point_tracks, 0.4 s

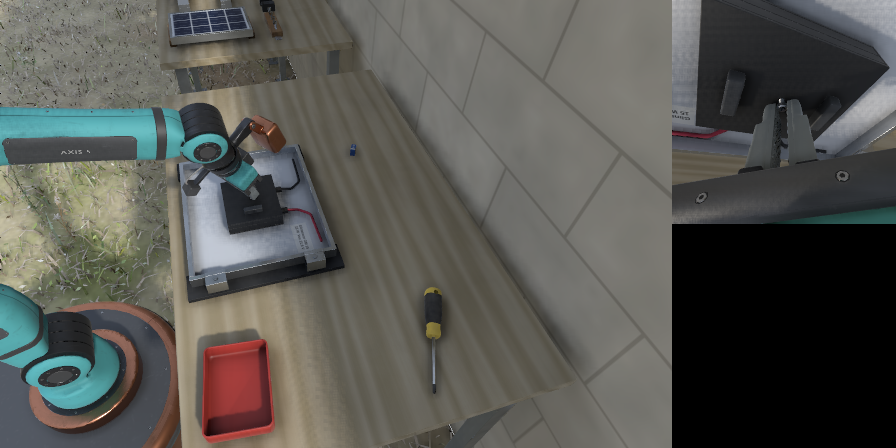R -191 -72 965, 21 39 90, -78 -48 39, 8. Camera 734, 3 -66 -75
0: (226.3, 163.0, 0.857)
1: (254.0, 193.8, 0.959)
2: (245.1, 188.0, 0.970)

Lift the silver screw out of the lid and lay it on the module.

0: (226.0, 159.5, 0.851)
1: (253.2, 191.2, 0.953)
2: (244.9, 185.7, 0.963)
